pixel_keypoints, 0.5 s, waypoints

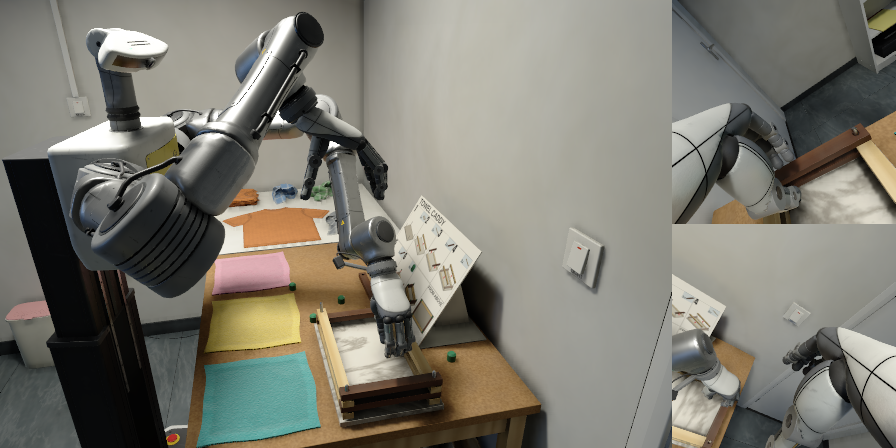R 9 -58 791, 2 92 39, 100 -4 3, 104, tips 9 -10 133, 25 112 135, 7 113 135, -11 113 131. L 110 256 988, 5 93 38, -29 -35 89, 30, tips 15 -28 134, 25 -73 135, 6 -74 136, -12 -74 132. Base. Camera 771, -2 -92 -39

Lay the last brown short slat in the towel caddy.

R503342501468450500540446500 L539545672532605654546612678t500500500i500500500
